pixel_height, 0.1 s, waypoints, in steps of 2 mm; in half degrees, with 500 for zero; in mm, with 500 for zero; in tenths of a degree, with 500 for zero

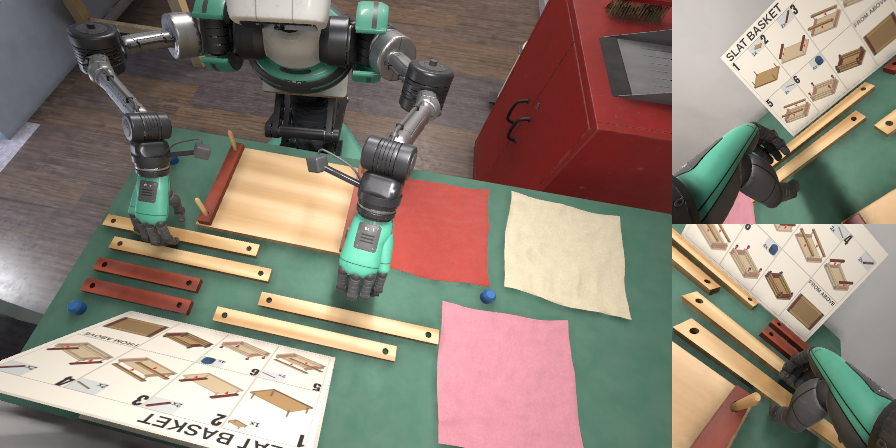R -338 672 355, 0 100 1, -15 1 -99, 36, tips 15 21 124, 21 73 125, 4 72 126, -12 73 122, -28 75 109. L 34 581 221, 0 100 0, 28 0 96, 37, tips 15 -21 124, 21 -73 126, 4 -73 125, -13 -74 121, -28 -76 110. Base. Camera 1511, 1 88 48, 100 -1 0

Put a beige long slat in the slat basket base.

R177229416500500500501t500499500i500500500m500500500r500501500l500501500 L352271465500500500501t500501500i500500500m500499500r500500500l500500500
